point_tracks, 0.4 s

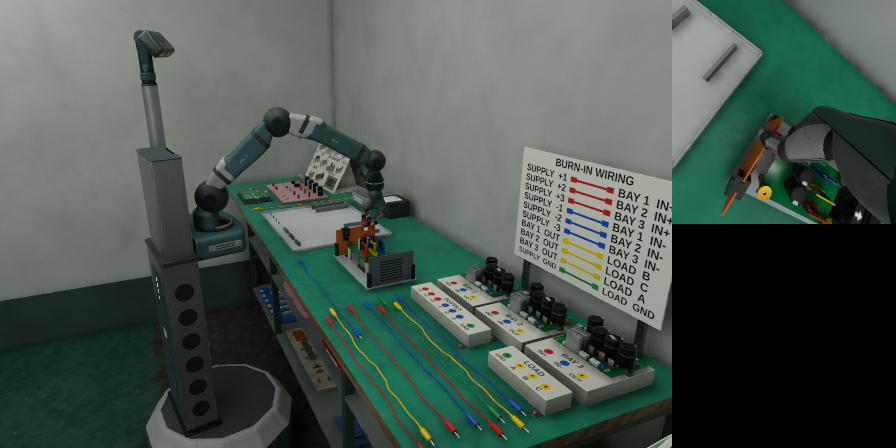R 105 0 1817, -56 81 14, 80 49 36, 0, tips 57 54 111, 20 46 120, 5 35 74. Base. Camera 1527, -3 -94 -33
0: (382.9, 196.0, 1.799)
1: (361.7, 221.8, 1.813)
2: (365.9, 224.5, 1.820)
3: (0.057, 0.054, 0.111)
4: (0.020, 0.046, 0.120)
5: (0.005, 0.035, 0.074)
base: (0.000, 0.000, 0.000)

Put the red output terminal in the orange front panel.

0: (382.9, 196.9, 1.801)
1: (361.7, 222.7, 1.814)
2: (366.0, 225.3, 1.822)
3: (0.050, 0.057, 0.112)
4: (0.020, 0.042, 0.118)
